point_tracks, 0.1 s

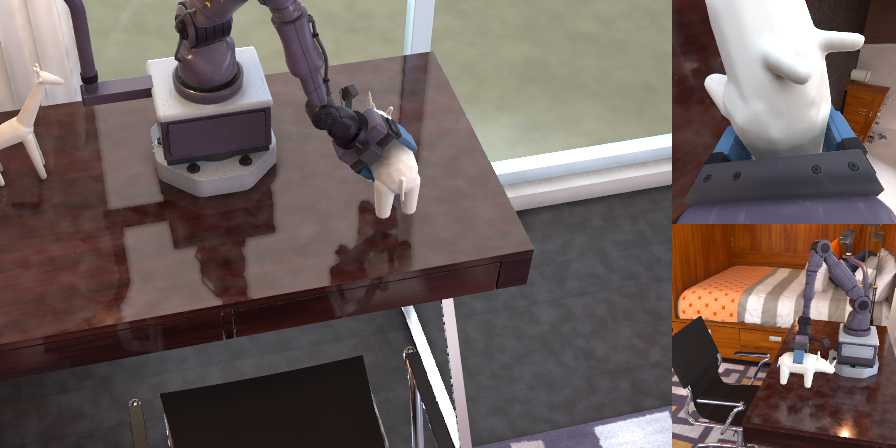R 97 -119 1990, 66 38 65, 71 -61 -36, 77. Camera 1470, 2 -70 -72
0: (345.7, 126.4, 1.912)
1: (370.0, 173.3, 2.007)
2: (409.7, 138.6, 1.973)

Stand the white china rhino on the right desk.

0: (338.8, 128.5, 1.907)
1: (365.7, 173.6, 2.000)
2: (401.5, 142.9, 1.968)
